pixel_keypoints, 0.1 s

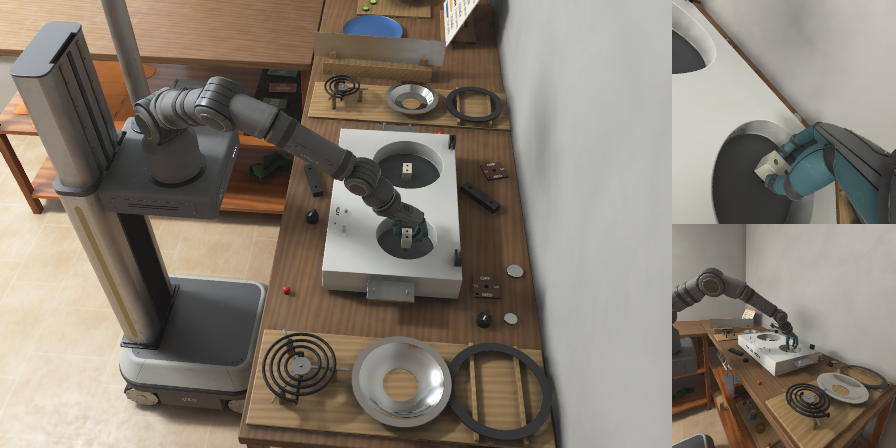R 161 27 1403, 0 67 75, 100 7 -7, 17, tips 14 24 104, 18 53 105, 4 53 105. Base. Camera 1140, 0 -67 -74

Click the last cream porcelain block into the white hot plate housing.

R575462501565517500575517501t502518494i499487496m500494498 B500500500
